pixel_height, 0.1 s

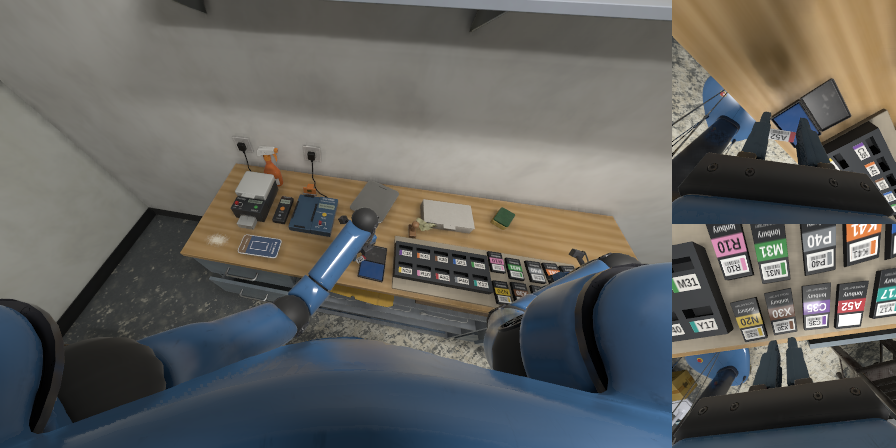R 688 742 204, 0 100 1, 99 0 -16, 13. L 82 757 352, 0 100 0, 86 0 52, 37. Base. Camera 869, 0 84 54, 100 0 0

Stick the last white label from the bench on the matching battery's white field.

R545292128 L357253113500500500495 B500497497
